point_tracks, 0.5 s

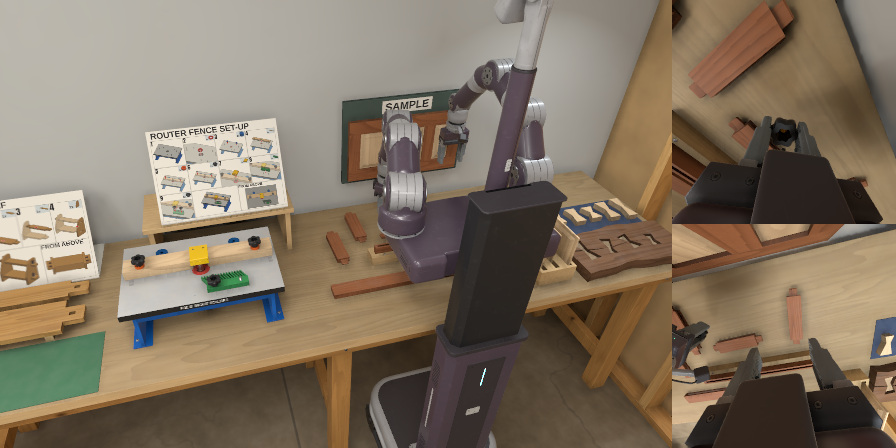R 428 -245 1859, -2 80 60, 97 -14 22, 68. L 185 -64 1917, -2 79 61, 50 -53 69, 35. Base. Camera 1173, 1 -80 -60
0: (454.1, 128.5, 1.787)
1: (438.2, 159.1, 1.850)
2: (459.7, 156.3, 1.869)
10: (385.1, 180.4, 1.844)
11: (385.8, 202.9, 1.936)
12: (379.6, 210.1, 1.898)
base: (0.000, 0.000, 0.000)

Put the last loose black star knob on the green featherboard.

0: (454.0, 128.5, 1.787)
1: (438.1, 159.0, 1.850)
2: (459.6, 156.3, 1.869)
10: (385.5, 175.0, 1.830)
11: (385.6, 198.7, 1.919)
12: (380.5, 204.5, 1.888)
